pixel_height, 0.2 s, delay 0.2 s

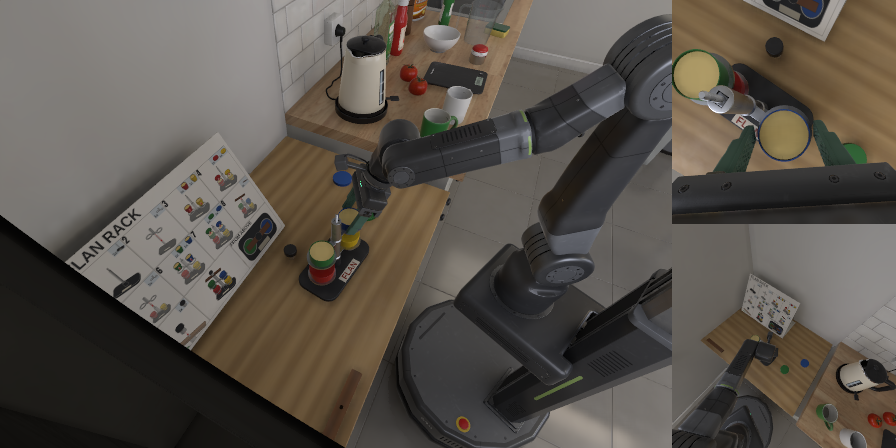R 43 624 515, -38 92 -4, -11 0 99, 66. Camera 757, 1 78 62, 100 -2 0

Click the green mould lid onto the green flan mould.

R351213142500500500502
